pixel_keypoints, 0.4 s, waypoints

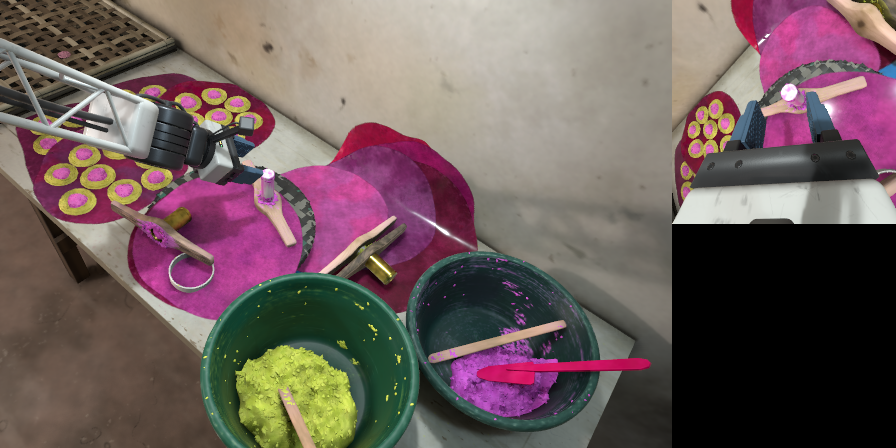R -164 -115 954, 61 12 78, 32 86 -39, 52. Camera 857, 10 -63 -77

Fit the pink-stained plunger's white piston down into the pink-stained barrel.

R351425547402415535414454526
